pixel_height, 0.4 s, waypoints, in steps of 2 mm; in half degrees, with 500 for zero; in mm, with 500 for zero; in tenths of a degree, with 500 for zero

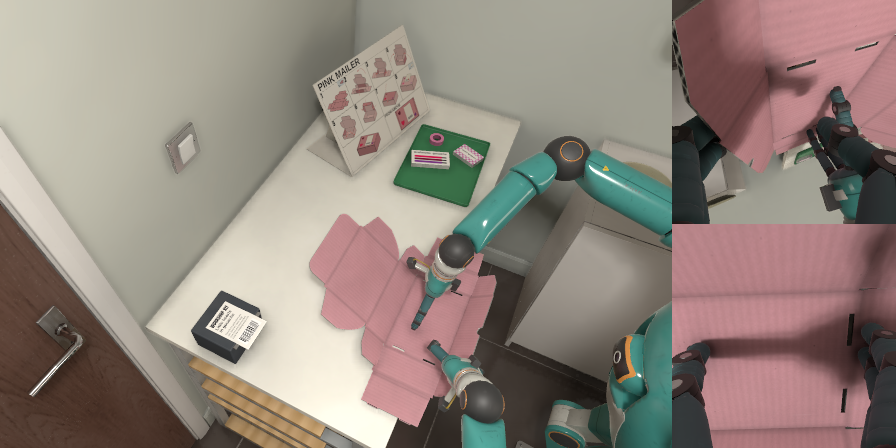R 225 1062 600, -12 99 7, 44 -1 90, 126, tips 0 -75 145, 12 74 147, -12 75 146. L 255 1029 442, -1 73 69, -82 -40 42, 62, tips 0 38 146, 12 -38 146, -12 -42 147. Base. Camera 1880, 0 78 62, 100 0 0

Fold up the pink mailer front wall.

R425301404500500500492t500501500i500500500m500492503 L445341436501502488485t500500500i500500500m500511499 B500500500
